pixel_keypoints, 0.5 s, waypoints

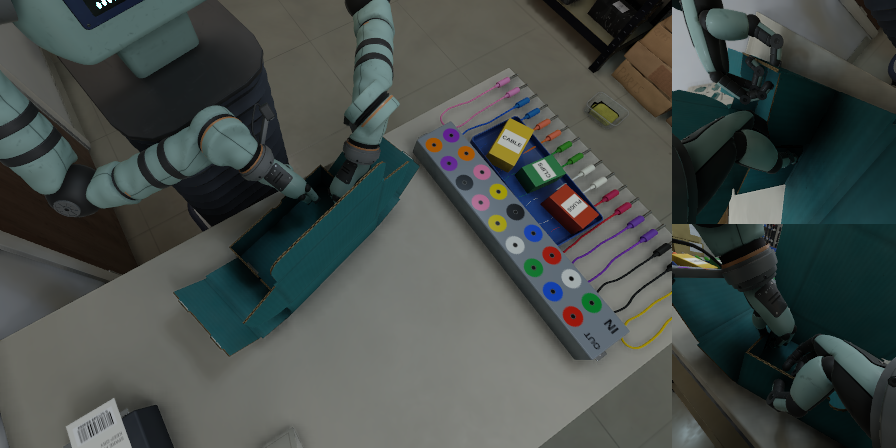R -57 -68 714, 27 7 96, 70 67 -25, 7, tips 14 25 90, 15 54 92, 5 37 62. L 34 -37 731, 30 54 79, 72 -67 18, 0, tips 13 -34 104, 17 -44 104, 5 -43 105. Base. Camera 697, 0 -34 -94

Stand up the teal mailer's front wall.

R446430502466442501474452503t501503499i500500500m500500501 L483404557518466508511476509t508468482i499517490m499511494 B500500500
